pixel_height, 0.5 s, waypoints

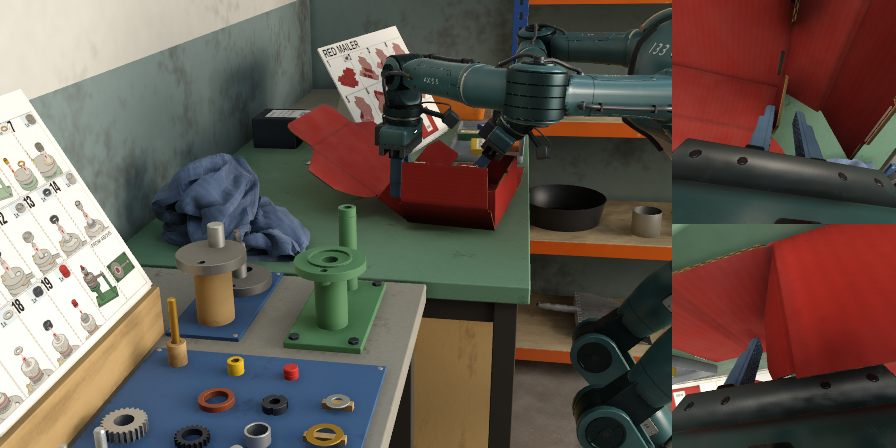R 270 500 1644, -55 81 21, -37 -1 -93, 60. L 101 453 1419, -4 100 3, -36 1 -93, 25. Base. Camera 523, -1 34 94, 100 3 0

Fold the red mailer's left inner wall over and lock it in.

R471174020500500501500 L399185069500500500475 B500500500
